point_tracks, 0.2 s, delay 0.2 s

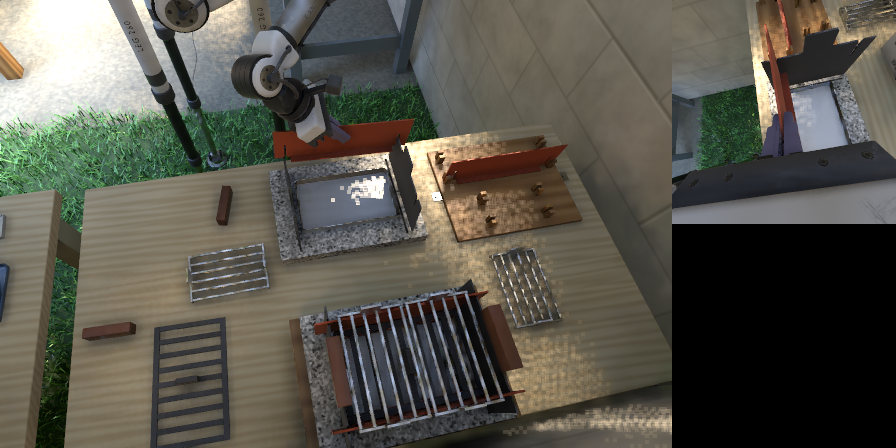R 13 -180 800, 62 24 75, 19 88 -44, 3. Base. Camera 824, 3 -43 -90
0: (300.9, 106.1, 0.710)
1: (340.3, 129.1, 0.805)
2: (342.6, 138.0, 0.795)
base: (0.000, 0.000, 0.000)

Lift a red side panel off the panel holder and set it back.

0: (305.3, 101.3, 0.713)
1: (345.7, 124.6, 0.805)
2: (347.9, 132.2, 0.796)
